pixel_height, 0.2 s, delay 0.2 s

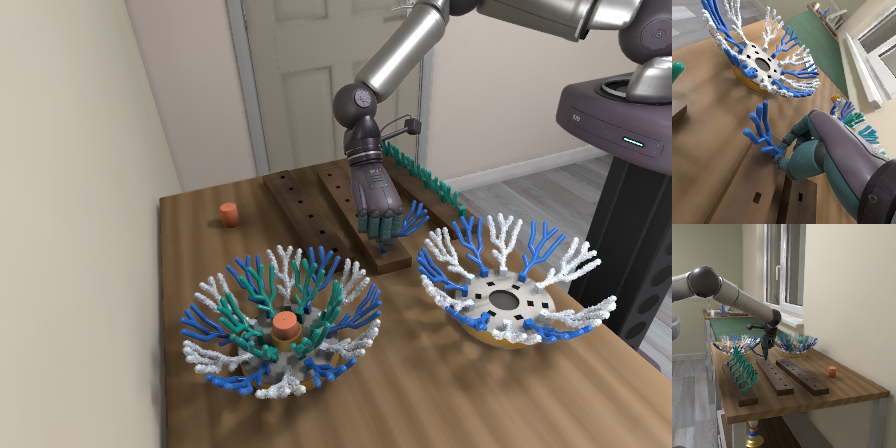R 57 458 607, -5 100 -2, 32 0 -95, 0, tips 15 36 124, 16 57 125, 7 44 71, -10 40 63, -21 39 56. Base. Camera 508, -3 57 82, 100 6 0

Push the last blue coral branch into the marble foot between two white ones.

R393209120500505499501t501512496i502488495m500500496r500500496l500500497 B500500500
